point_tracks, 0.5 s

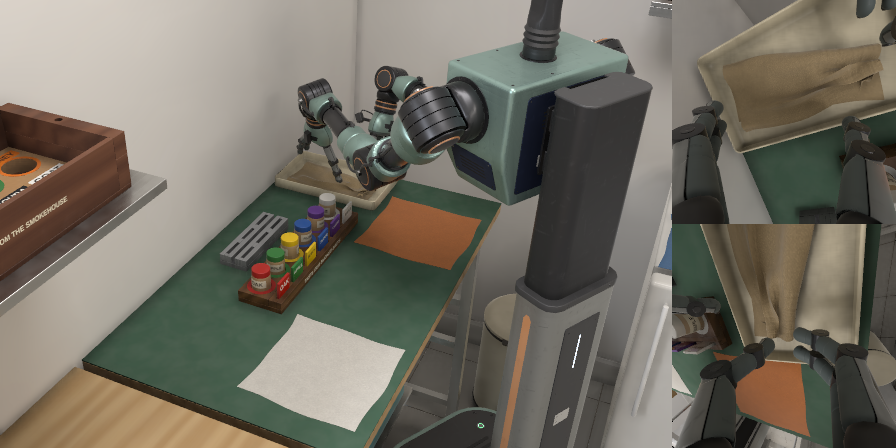R 96 -156 2166, -22 95 23, 50 -10 86, 20, tips 0 -19 146, 12 18 146, -12 18 147. L -41 -166 2151, 4 64 77, 64 57 -51, 126, tips 0 76 146, 12 -74 146, -12 -74 147. Base. Camera 1106, 2 -84 -54
0: (381.0, 121.5, 2.138)
1: (367.3, 165.3, 2.149)
2: (374.1, 164.7, 2.183)
3: (0.000, -0.019, 0.146)
4: (0.012, 0.018, 0.146)
5: (-0.012, 0.018, 0.147)
10: (317.1, 128.4, 2.059)
11: (337.2, 175.9, 2.114)
12: (302.5, 146.8, 2.188)
13: (0.000, 0.076, 0.146)
14: (0.012, -0.074, 0.146)
15: (-0.012, -0.074, 0.147)
base: (0.000, 0.000, 0.000)

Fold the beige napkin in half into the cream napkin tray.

0: (380.5, 124.7, 2.139)
1: (367.3, 168.4, 2.155)
2: (374.6, 167.3, 2.189)
4: (0.012, 0.018, 0.147)
5: (-0.012, 0.018, 0.146)
10: (322.4, 132.6, 2.057)
11: (347.5, 176.7, 2.116)
12: (303.6, 155.8, 2.178)
13: (0.000, 0.075, 0.146)
